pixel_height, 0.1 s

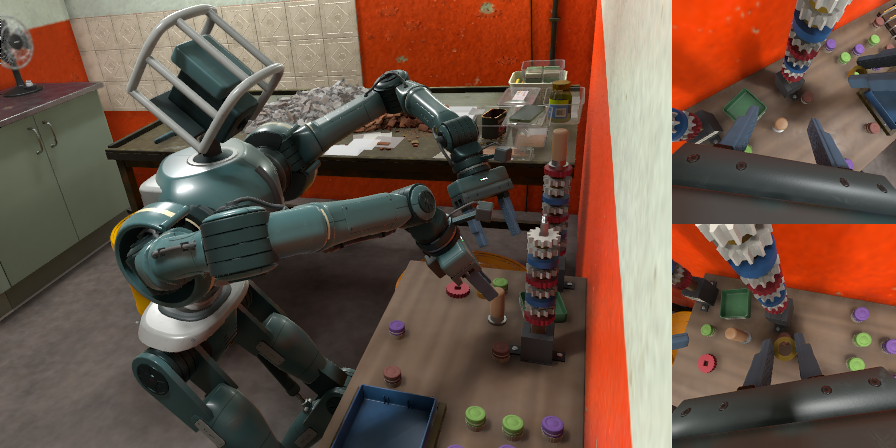R 189 566 807, 57 82 5, 7 1 -100, 27. L 245 549 946, 25 80 -54, -91 0 -41, 64. Base. Camera 741, -5 46 89, 99 12 0

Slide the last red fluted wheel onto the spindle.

R491257229500498500496 L484244154500483501500 B500500500
